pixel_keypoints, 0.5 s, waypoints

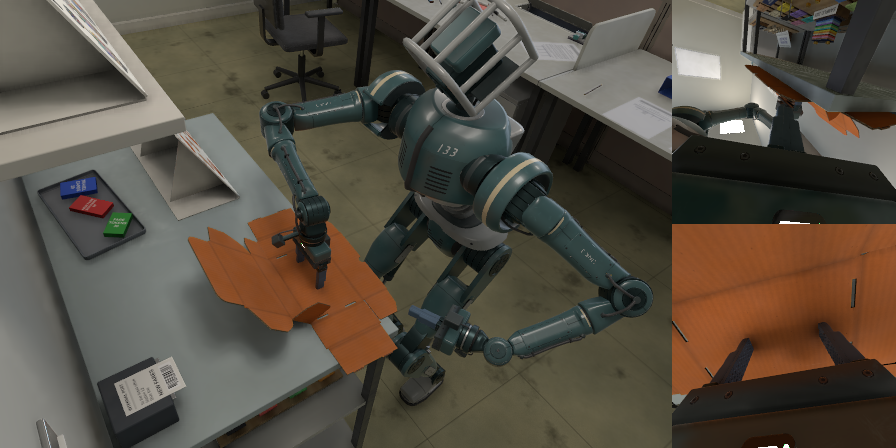R -67 120 1262, -8 72 69, -52 -62 59, 90. L 190 213 1193, -84 -37 39, -54 55 -64, 0. Base. Camera 983, 7 -72 -70

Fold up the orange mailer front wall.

R475523507485595505463548509 L590645557545618551549608554 B500500500
